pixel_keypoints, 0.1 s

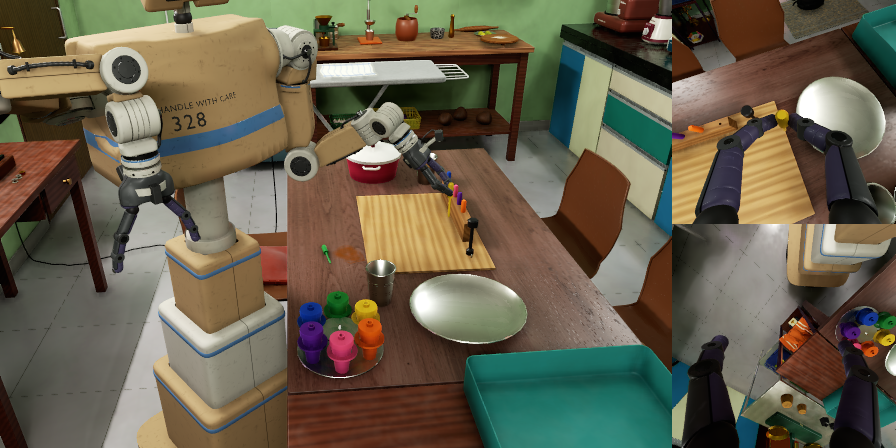R -311 43 1028, 2 88 48, 74 -34 59, 126, tips 0 -74 146, 0 74 147. L 284 -88 1484, 68 71 18, -27 47 -84, 9, tips 0 11 146, 0 -14 146. Base. Camera 882, -2 -88 -48

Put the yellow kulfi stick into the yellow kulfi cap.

R311443500 L573407480602465476604460470t500489495i500516493
